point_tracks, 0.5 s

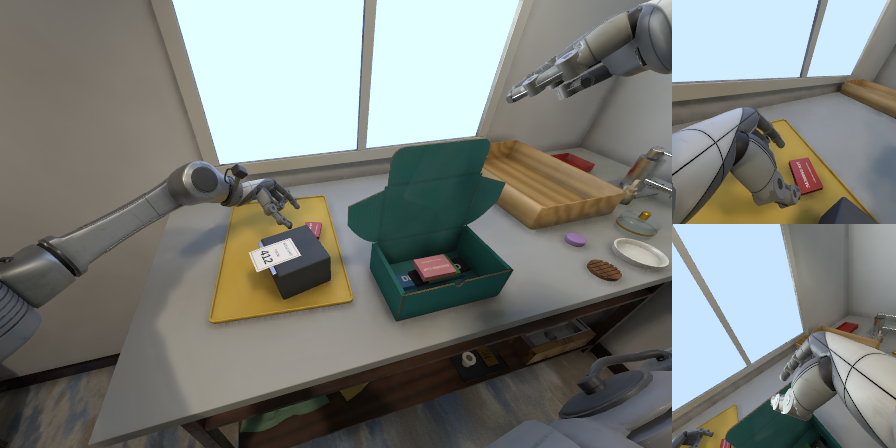R 247 -180 357, -63 23 74, 57 -51 64, 12, tips 15 30 134, 16 71 135, 7 47 80, -11 44 72. L -112 -27 682, 69 61 39, -8 60 -79, 41, tips 12 -12 134, 16 -90 135, 7 -47 80, -11 -44 71. Base. Head -22 38. Camera 462, 0 -78 -62
0: (658.6, 14.6, 0.268)
1: (519.5, 90.0, 0.346)
2: (522.5, 85.5, 0.367)
3: (0.015, 0.030, 0.134)
4: (0.016, 0.071, 0.135)
5: (0.007, 0.047, 0.080)
6: (-0.011, 0.044, 0.072)
10: (252.7, 180.4, 0.635)
11: (288.3, 219.3, 0.658)
12: (293.4, 205.7, 0.706)
13: (0.012, -0.012, 0.134)
14: (0.016, -0.090, 0.135)
15: (0.007, -0.047, 0.080)
16: (-0.011, -0.044, 0.071)
base: (0.000, 0.000, 0.000)
head: (-0.392, 0.665)

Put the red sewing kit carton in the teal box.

0: (658.4, 14.8, 0.268)
1: (519.5, 90.2, 0.347)
2: (522.5, 85.6, 0.368)
3: (0.016, 0.030, 0.134)
4: (0.016, 0.071, 0.136)
6: (-0.011, 0.044, 0.071)
10: (268.6, 191.2, 0.649)
11: (302.6, 230.0, 0.668)
12: (307.2, 214.0, 0.723)
13: (0.011, -0.007, 0.134)
14: (0.016, -0.096, 0.135)
15: (0.007, -0.047, 0.079)
